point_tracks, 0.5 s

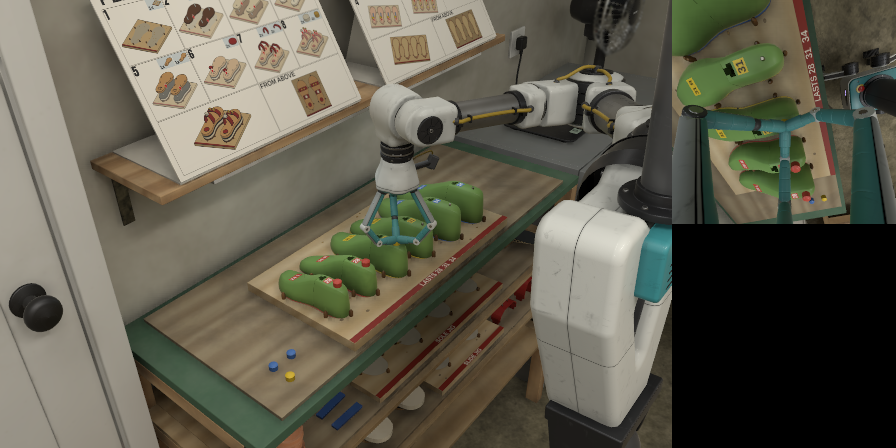R 117 52 1247, 4 85 53, 2 53 -85, 0, tips 0 -3 165, 5 4 165, -4 4 166. Base. Camera 785, -5 -85 -53
0: (395.7, 196.0, 1.184)
1: (394.8, 246.7, 1.256)
2: (395.8, 252.5, 1.239)
3: (0.000, -0.003, 0.165)
4: (0.005, 0.004, 0.165)
5: (-0.004, 0.004, 0.166)
base: (0.000, 0.000, 0.000)

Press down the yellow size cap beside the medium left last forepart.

0: (392.5, 192.5, 1.168)
1: (391.8, 244.3, 1.240)
2: (393.1, 250.1, 1.223)
3: (0.000, 0.007, 0.161)
4: (-0.005, -0.003, 0.160)
5: (0.006, -0.003, 0.160)
